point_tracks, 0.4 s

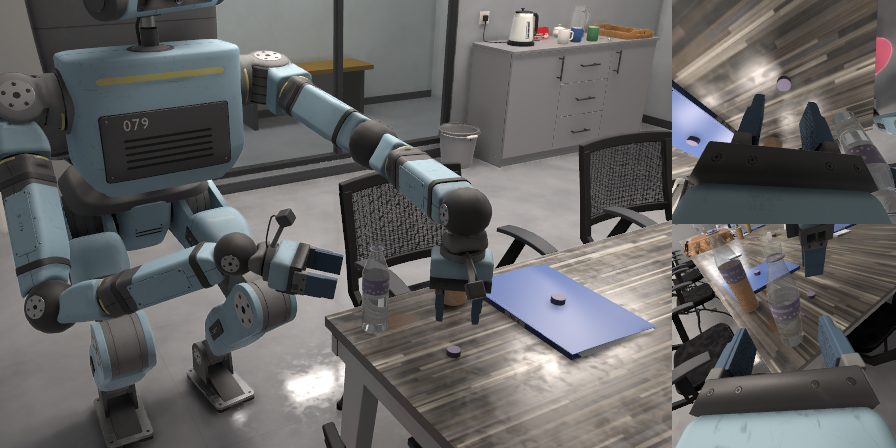R -7 89 1169, 98 21 -4, -13 40 -91, 78. L 197 141 1087, 0 92 40, -99 -7 15, 45. Camera 650, 0 -92 -40
0: (264.2, 259.6, 1.174)
1: (334.7, 261.5, 1.213)
2: (327.4, 288.0, 1.124)
10: (462.2, 243.0, 1.039)
11: (436.1, 308.3, 1.092)
12: (477.0, 311.7, 1.082)

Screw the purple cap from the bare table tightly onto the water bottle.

0: (267.3, 262.8, 1.176)
1: (337.7, 264.6, 1.215)
2: (330.5, 291.3, 1.126)
10: (461.9, 247.1, 1.042)
11: (437.1, 313.0, 1.092)
12: (475.2, 314.4, 1.088)
